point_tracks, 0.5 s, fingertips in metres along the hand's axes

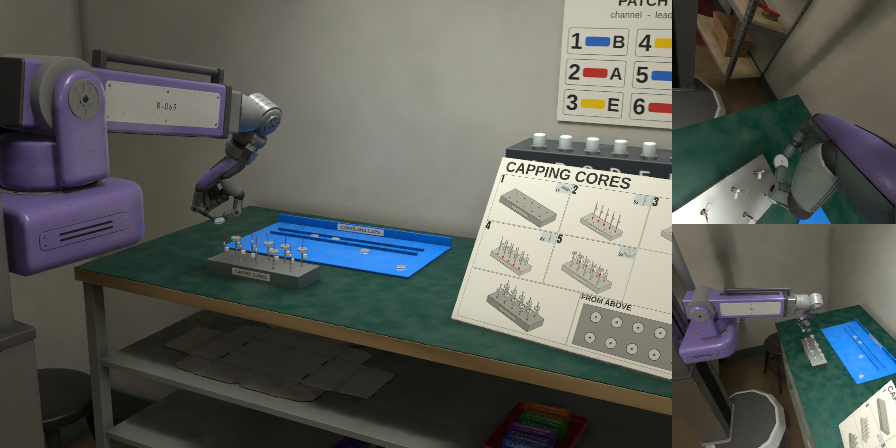R -230 -5 1700, 14 95 29, -99 10 13, 0, tips 18 33 104, 19 61 104, 7 33 71, -8 28 65, -17 30 57. Base. Camera 1341, 0 -97 -26
0: (209.1, 162.4, 1.665)
1: (224.8, 219.9, 1.698)
2: (215.1, 220.9, 1.701)
3 thumb: (0.018, 0.033, 0.104)
4 index: (0.019, 0.061, 0.104)
5 middle: (0.007, 0.033, 0.071)
6 ring: (-0.008, 0.028, 0.065)
7 little: (-0.017, 0.030, 0.057)
base: (0.000, 0.000, 0.000)

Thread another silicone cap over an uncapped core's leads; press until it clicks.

0: (210.9, 165.6, 1.673)
1: (226.1, 223.5, 1.701)
2: (216.5, 224.6, 1.703)
3 thumb: (0.018, 0.037, 0.102)
4 index: (0.020, 0.056, 0.102)
6 ring: (-0.008, 0.028, 0.063)
